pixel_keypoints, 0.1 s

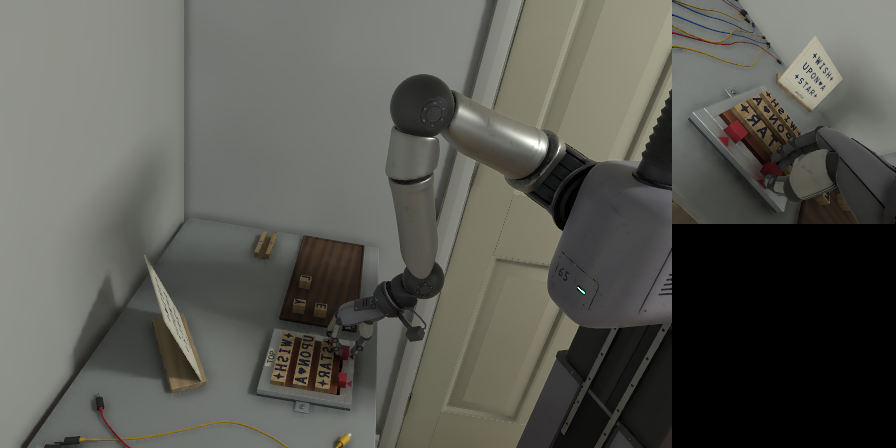R 18 227 969, -19 85 49, -98 -21 -1, 15, tips 12 24 105, 20 51 106, 6 52 106, -9 36 47. Base. Camera 1495, 14 -87 -48

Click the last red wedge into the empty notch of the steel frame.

R527600498525681497504675497t500499500i500503500m500503500r500499504 B500500500
